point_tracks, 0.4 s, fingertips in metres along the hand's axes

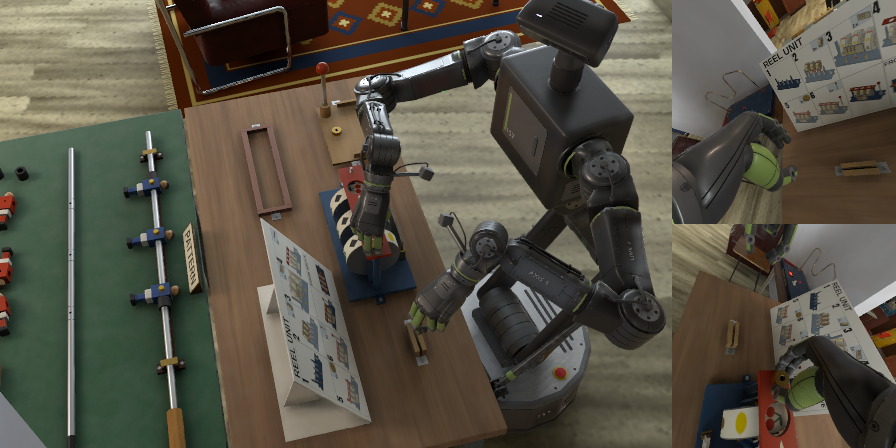R 92 46 1719, 4 63 77, -30 75 -59, 19, tips 16 29 124, 24 63 125, 6 63 125, -10 43 56, -22 42 51. L 192 191 1529, 3 63 78, 84 -44 32, 34, tips 15 -23 124, 24 -72 125, 7 -71 126, -10 -40 66, -21 -39 60. Base. Camera 2392, -4 -63 -77
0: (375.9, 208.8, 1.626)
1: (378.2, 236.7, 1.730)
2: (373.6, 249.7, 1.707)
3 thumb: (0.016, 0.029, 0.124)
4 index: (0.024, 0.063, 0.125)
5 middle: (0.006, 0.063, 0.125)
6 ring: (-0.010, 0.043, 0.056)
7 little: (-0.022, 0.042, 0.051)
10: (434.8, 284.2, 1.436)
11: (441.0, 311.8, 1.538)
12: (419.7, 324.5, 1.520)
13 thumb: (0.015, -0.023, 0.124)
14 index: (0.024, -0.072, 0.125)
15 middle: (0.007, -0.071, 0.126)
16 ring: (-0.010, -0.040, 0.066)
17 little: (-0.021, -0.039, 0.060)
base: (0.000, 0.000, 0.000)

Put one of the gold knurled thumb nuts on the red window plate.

0: (375.9, 209.9, 1.627)
1: (377.1, 239.9, 1.728)
2: (374.2, 247.9, 1.714)
3 thumb: (0.017, 0.045, 0.120)
4 index: (0.023, 0.055, 0.123)
5 middle: (0.005, 0.054, 0.122)
6 ring: (-0.010, 0.044, 0.056)
7 little: (-0.021, 0.041, 0.052)
15 middle: (0.007, -0.071, 0.125)
